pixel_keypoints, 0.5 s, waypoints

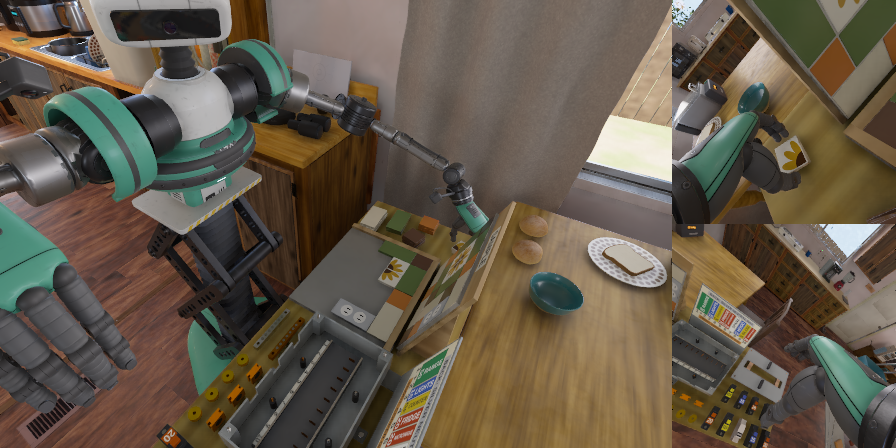R -223 89 295, -2 76 65, 85 36 -39, 96, tips 15 -12 123, 21 106 124, 4 106 125, -13 107 122, -28 104 102. L 385 63 1036, -2 74 67, -64 -52 56, 57, tips 15 -10 124, 24 -83 125, 6 -83 125, -10 -40 66, -22 -39 59. Base. Camera 1556, 2 -75 -66

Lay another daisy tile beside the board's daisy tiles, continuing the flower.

R152495500 L637490509617526505634543512t500495500i500508500m500506500r500500500l501500499 B500500500
